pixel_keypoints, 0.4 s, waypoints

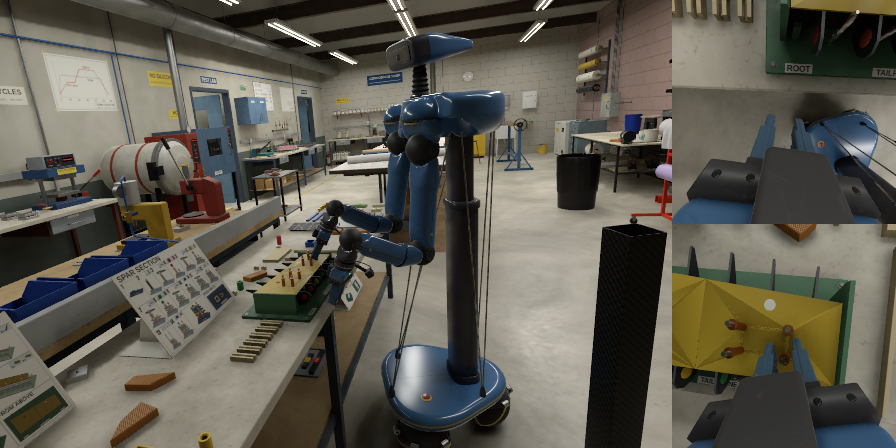R -91 135 1716, -39 89 24, -1 -26 96, 25. L -4 250 1338, -23 90 37, 40 -26 88, 26. Base. Camera 1434, -9 -96 -25

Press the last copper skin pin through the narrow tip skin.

R489496490478536489478531490 L506564500 B499500500
